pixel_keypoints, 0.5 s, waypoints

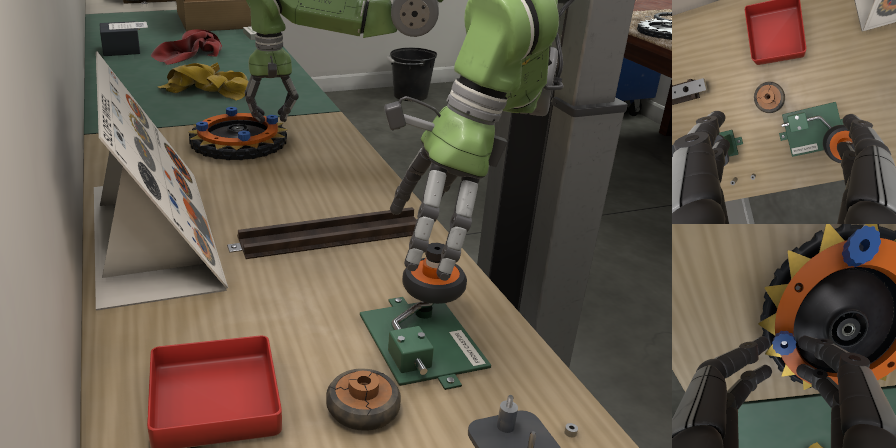R -145 -249 1628, -1 88 48, -99 7 -15, 32, tips 19 -24 147, 18 24 147, -18 22 146, -18 -23 146. L 97 11 832, -32 87 38, -3 -41 91, 126, tips 18 74 147, 18 -74 147, -18 -74 147, -18 74 147. Base. Camera 1438, 1 -88 -48

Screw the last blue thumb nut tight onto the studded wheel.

R426258494434332503424341485t500500500i500500500m500501500r500500500 L623371500 B500500500
